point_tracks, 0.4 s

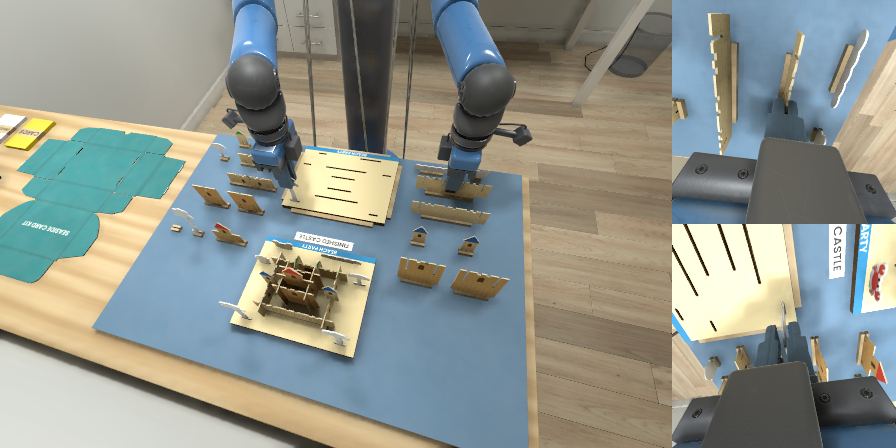R -102 -95 655, 9 52 85, -27 83 -48, 12. L 250 -87 664, 9 52 85, 27 -83 48, 2. Base. Camera 1421, -9 -52 -85
0: (271.0, 134.5, 0.553)
1: (288.9, 172.2, 0.662)
2: (283.7, 183.7, 0.647)
10: (467.1, 140.1, 0.563)
11: (452.6, 178.4, 0.669)
12: (451.8, 186.1, 0.659)
base: (0.000, 0.000, 0.000)

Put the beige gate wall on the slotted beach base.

0: (257.4, 104.2, 0.529)
1: (278.5, 148.0, 0.639)
2: (272.4, 160.5, 0.622)
10: (454.0, 125.4, 0.546)
11: (441.2, 167.1, 0.653)
12: (440.2, 174.4, 0.643)
